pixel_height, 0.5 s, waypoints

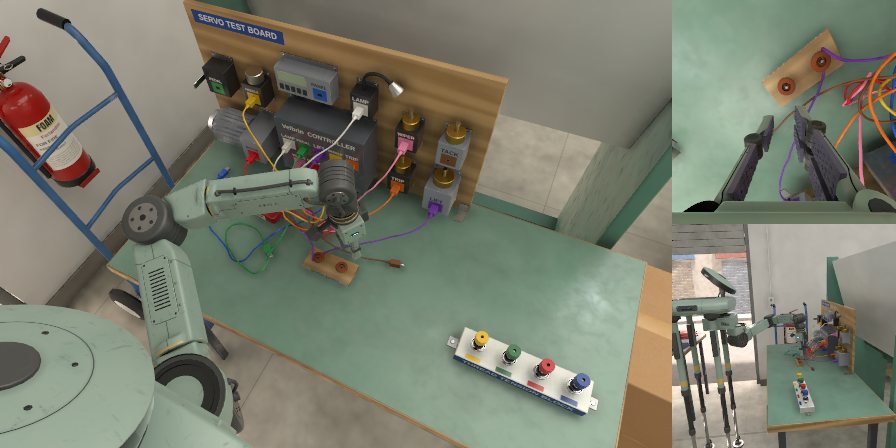R -20 905 552, 8 100 4, -44 0 90, 26. Base. Camera 1008, -5 83 56, 100 6 0

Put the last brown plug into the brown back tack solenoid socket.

R317242113493432507500 B500500500
